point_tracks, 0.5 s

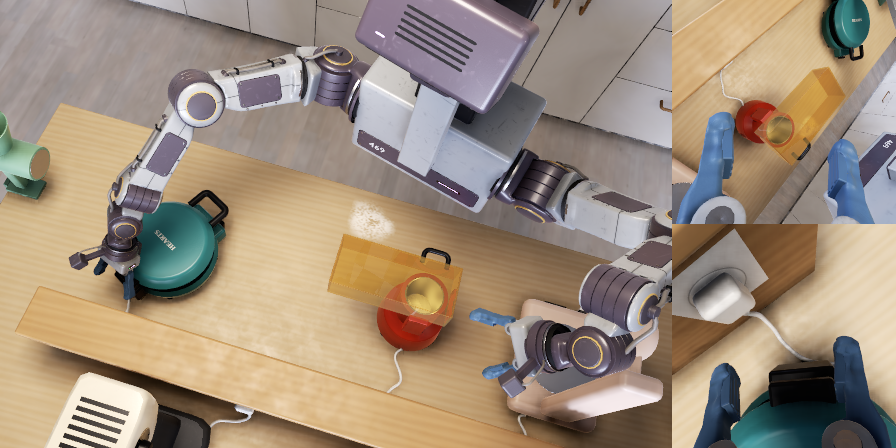R -460 119 1230, -34 72 61, -79 -56 23, 72. L 221 176 871, -60 12 79, -23 -97 -2, 72. Base. Camera 1322, 6 -41 -91
0: (120.4, 239.5, 1.157)
1: (129.5, 293.1, 1.219)
2: (98.1, 267.3, 1.240)
10: (558.2, 346.1, 0.776)
11: (478.1, 312.2, 0.870)
12: (491.9, 372.8, 0.872)
base: (0.000, 0.000, 0.000)

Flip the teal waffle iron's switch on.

0: (119.5, 239.7, 1.153)
1: (131.3, 287.6, 1.231)
2: (104.6, 257.5, 1.254)
10: (558.2, 346.2, 0.776)
11: (478.2, 312.3, 0.870)
12: (492.0, 372.8, 0.872)
